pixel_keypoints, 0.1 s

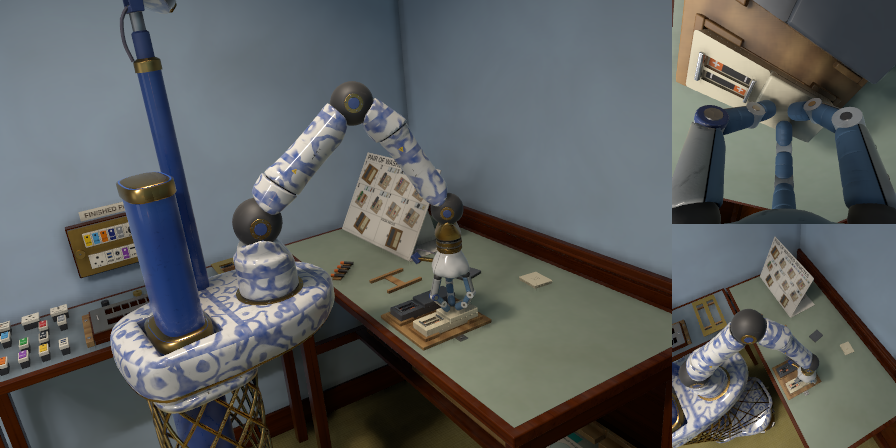R 287 199 1418, 12 93 34, 89 -25 39, 14, tips 0 -18 143, 12 6 142, -12 7 142. Base. Camera 760, -13 -93 -34

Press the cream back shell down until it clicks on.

R611546497605618494623608500t500492503i510507504m490506504 B500500500
